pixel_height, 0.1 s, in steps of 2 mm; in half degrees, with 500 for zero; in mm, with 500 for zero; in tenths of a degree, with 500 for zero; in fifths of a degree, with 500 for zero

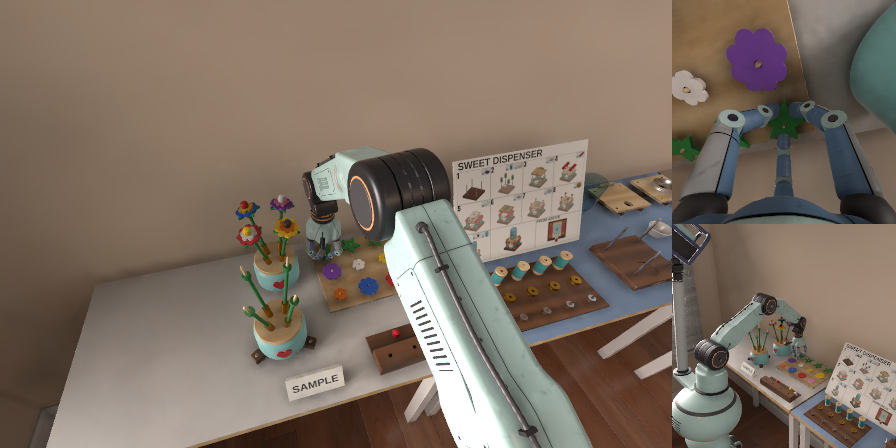R -33 707 570, 0 100 0, -86 0 51, 25, tips 0 -14 147, 12 7 147, -30 17 147. Base. Head -16 46. Camera 1533, 0 72 70, 100 0 0

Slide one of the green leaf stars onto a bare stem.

R324251416500500500484t500503498i495497497m505498498 B500500500 E500500
